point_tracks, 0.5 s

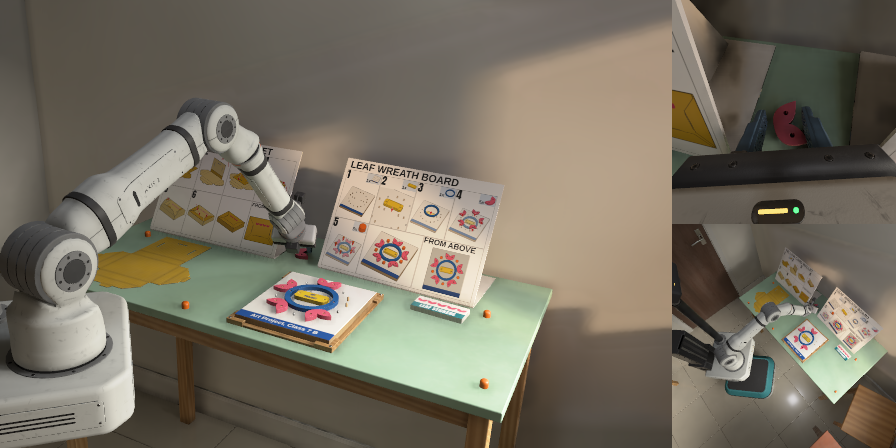R -98 64 1785, 9 38 92, 99 8 -14, 42. Camera 1488, 4 -94 -35
0: (292.3, 230.5, 1.675)
1: (287.9, 245.6, 1.789)
2: (310.4, 247.7, 1.781)

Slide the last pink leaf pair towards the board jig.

0: (292.2, 232.1, 1.677)
1: (291.4, 247.4, 1.791)
2: (306.6, 248.8, 1.785)
